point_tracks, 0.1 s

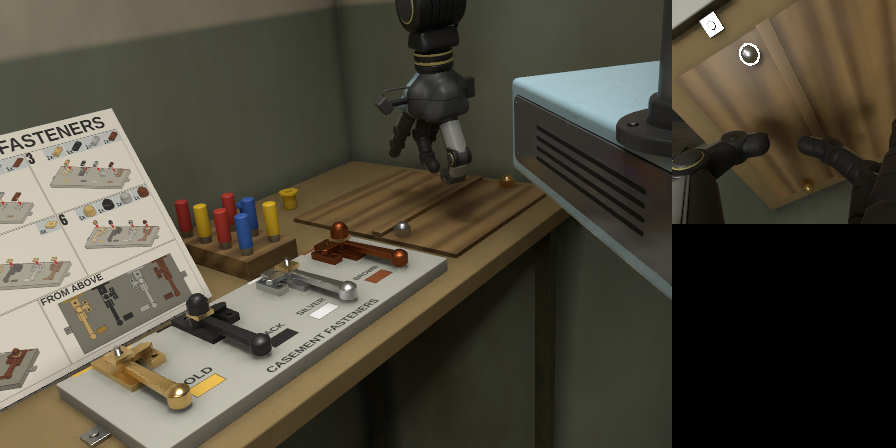R 174 -82 1071, 13 90 43, -30 -37 88, 30, tips 0 -28 158, 30 124 157, 0 25 160, -30 125 157. Base. Camera 401, -11 -93 -35
0: (435.5, 103.1, 1.020)
1: (446.6, 178.3, 1.049)
2: (433.1, 169.0, 1.093)
3: (0.000, -0.028, 0.158)
4: (0.030, 0.124, 0.157)
5: (0.000, 0.025, 0.160)
6: (-0.030, 0.125, 0.157)
base: (0.000, 0.000, 0.000)

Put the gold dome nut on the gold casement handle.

0: (463.2, 95.3, 1.056)
1: (475.2, 167.3, 1.088)
2: (456.5, 159.8, 1.129)
5: (0.000, 0.026, 0.160)
